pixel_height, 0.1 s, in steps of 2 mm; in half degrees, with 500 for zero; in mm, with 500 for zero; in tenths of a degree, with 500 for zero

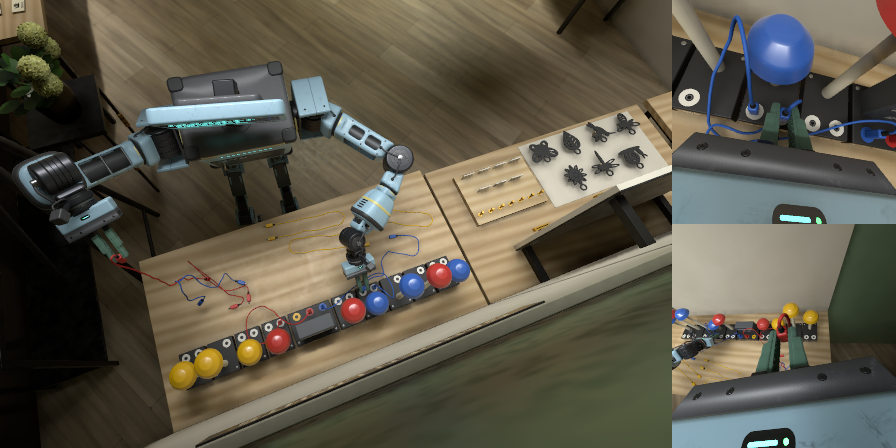R -457 833 227, 43 62 -66, -84 0 -55, 13. L 162 1332 250, 25 71 -66, -93 0 -36, 13. Base. Camera 2208, 4 94 35, 100 -5 0

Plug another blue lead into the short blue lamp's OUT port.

R117254687500500500487 L363288437502500500487 B500500500
